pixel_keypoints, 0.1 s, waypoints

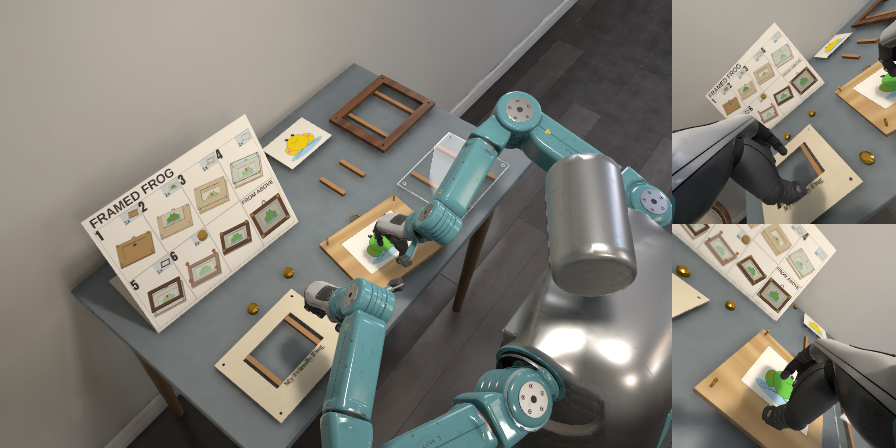R 121 59 1403, 1 60 80, -64 -61 47, 29, tips 15 16 124, 15 77 126, 6 44 74. L -18 182 1213, 1 60 80, 77 50 -38, 29, tips 15 -17 124, 15 -77 125, 6 -43 74. Base. Camera 1234, -1 -60 -80

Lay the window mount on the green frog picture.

R556489500559547501546528499t500500500i500500499m500500500 L488590501498647502481629500t501500500i500500500m500500500 B486548501
